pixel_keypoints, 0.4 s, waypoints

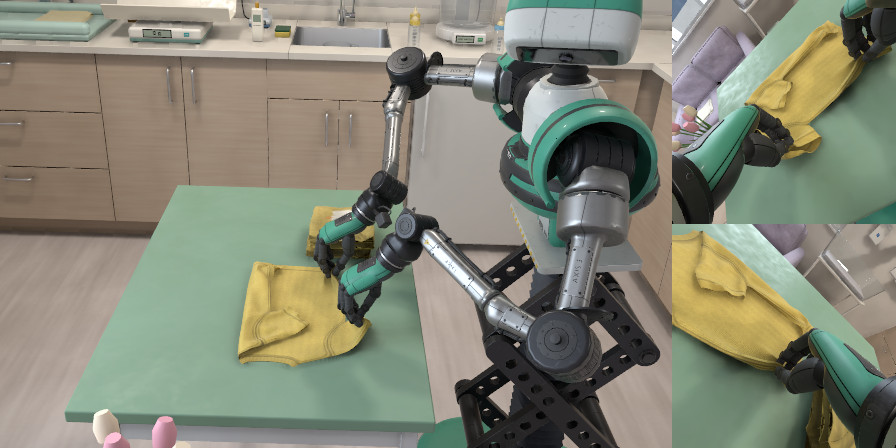R -4 101 1608, -5 89 45, -100 -3 -6, 0, tips 18 44 122, 22 58 126, 4 55 125, -12 51 122, -27 52 109. L 50 172 1412, 5 89 46, 99 1 -12, 0, tips 15 -51 120, 23 -54 125, 4 -54 124, -12 -50 122, -28 -52 109. Base. Camera 850, 3 -89 -46

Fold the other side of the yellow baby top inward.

R489489497498562497489563497t501522489i498481492m501492496r500500500l500500500 L501541495515621495505622496t504483491i497513494m500507497r500500500l500500500 B500500500
